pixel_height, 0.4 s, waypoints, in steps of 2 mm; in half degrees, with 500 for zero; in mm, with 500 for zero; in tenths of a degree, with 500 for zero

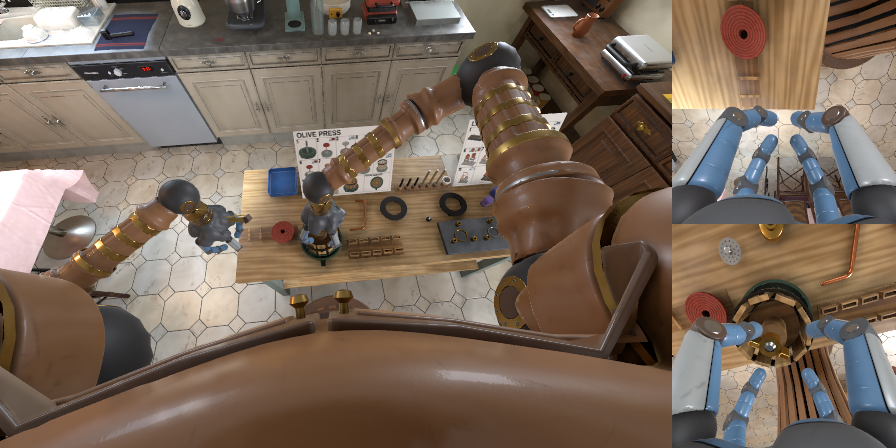R -43 774 330, 0 100 0, 57 0 -82, 90, tips 0 -55 179, 55 0 179, 0 55 179, -55 0 179. L -363 745 284, 0 100 0, 78 0 -62, 34, tips 0 27 179, 27 0 179, 0 -27 179, -27 0 179. Base. Camera 1741, 0 91 42, 100 0 0

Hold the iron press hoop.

R321228484500500500528t500484500i517500500m500516500r484500500 L229239498500500500499i500500500m500500500r500500500 B500500500
